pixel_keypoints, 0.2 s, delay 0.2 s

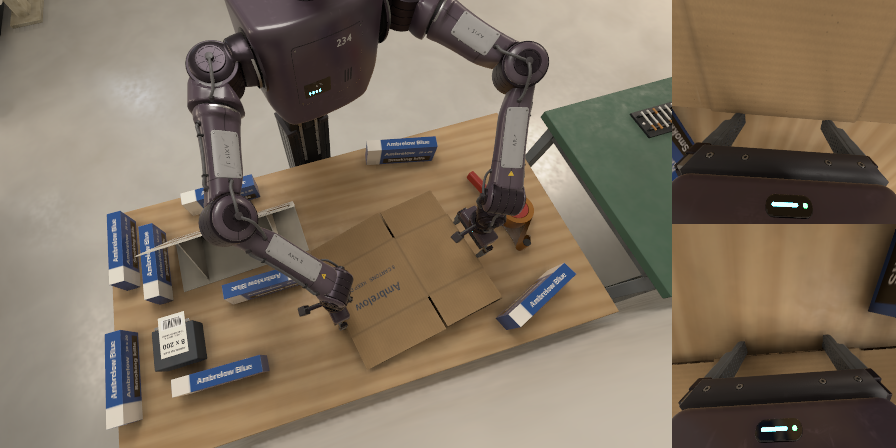R -8 261 1035, -2 40 91, -44 -83 35, 110. L 409 43 1043, 8 36 93, -44 -83 36, 110. Base. Camera 1069, -3 -38 -92

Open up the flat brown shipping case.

R503607494514647496494590496 L637502485610498486634551485 B500500500
